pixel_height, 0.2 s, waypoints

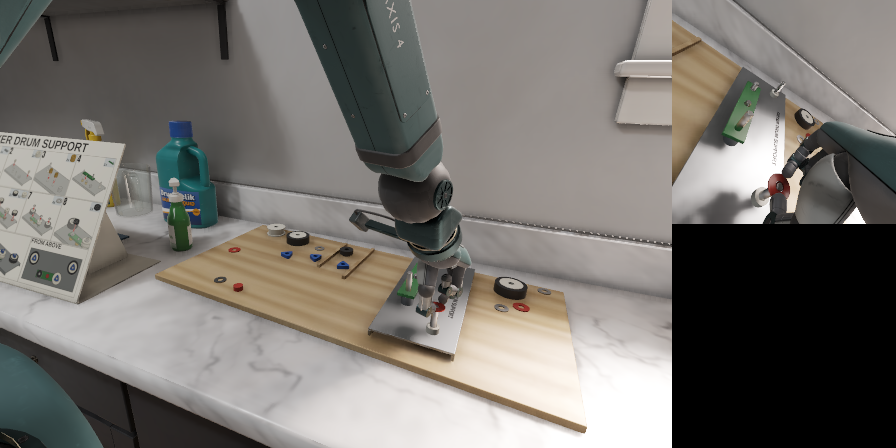R 161 296 462, 0 100 0, 74 -1 67, 12, tips 16 27 108, 17 63 109, 6 45 63. Base. Camera 362, 1 34 94, 100 -3 0

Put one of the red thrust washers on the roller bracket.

R438309065500500500488t500508495i502488494m500500500 B500500500
